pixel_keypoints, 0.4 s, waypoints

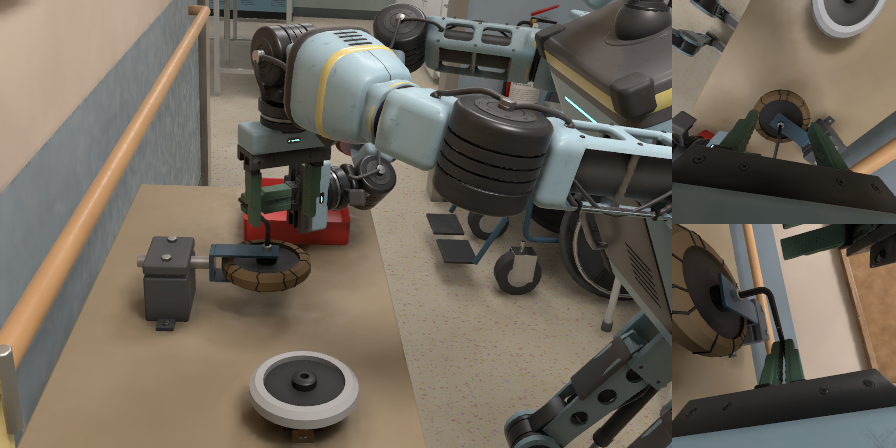R -125 -31 1092, -85 17 -50, 7 -90 -43, 6. L -71 -17 986, -6 90 42, -87 16 -47, 70. Base. Camera 580, 6 -90 -43

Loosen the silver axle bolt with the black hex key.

R483450499413478498414459500 L449350500
